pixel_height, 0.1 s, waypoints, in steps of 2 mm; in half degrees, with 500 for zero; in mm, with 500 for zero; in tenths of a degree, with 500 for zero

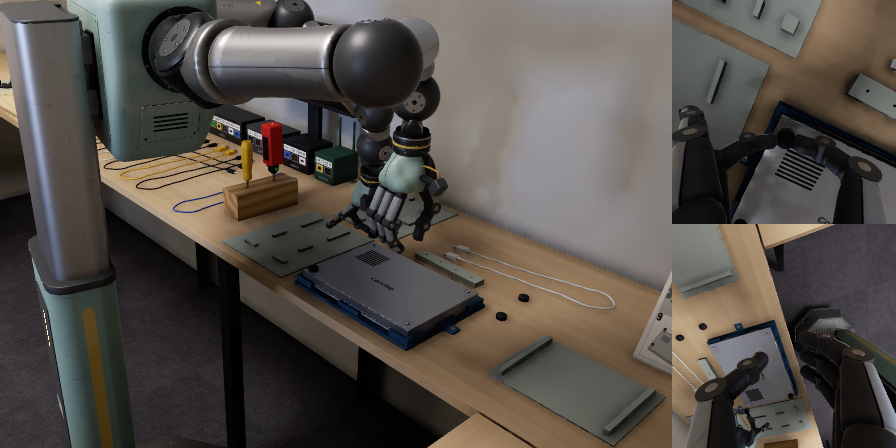R 126 500 1039, 0 100 -1, -87 0 -50, 36, tips 0 -28 145, 23 26 146, 0 26 147, -23 26 147. L 100 687 1430, 4 97 22, 89 7 -45, 16, tips 0 19 129, 23 -94 137, 0 -14 131, -23 -99 133. Base. Camera 1532, 1 42 91, 100 -2 0

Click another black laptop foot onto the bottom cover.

R404234516500499499500t500500500i500501500m500501500r500500500 L371239414500500501497t500499500i500495495m500501499r500499499 B500499500
